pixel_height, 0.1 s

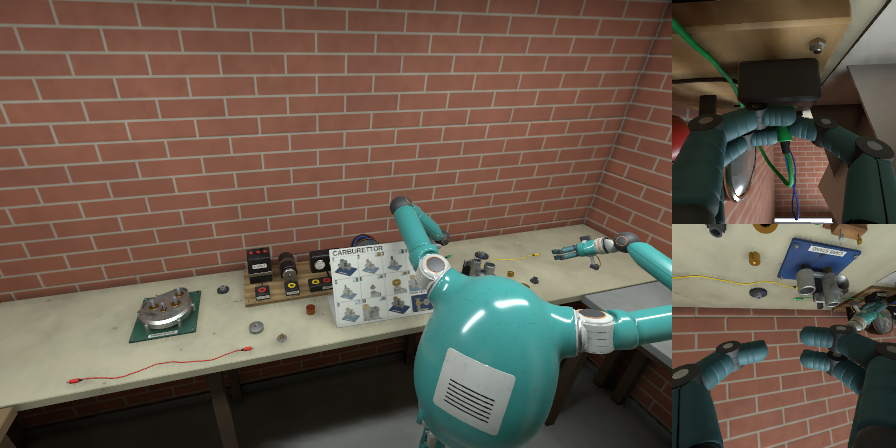R 892 730 1171, -47 59 65, -83 -5 -55, 26, tips 0 -22 129, 12 21 130, -12 21 130. L 303 910 1318, -80 57 -19, 18 -7 -98, 0, tips 0 11 129, 12 1 126, -12 -10 130. Base. Camera 971, 0 46 89, 100 -1 0

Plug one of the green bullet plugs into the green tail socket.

R555251241500500500500t500500500m500500500 L399267059499500500501t500502500i500498500m500499500 B500500500
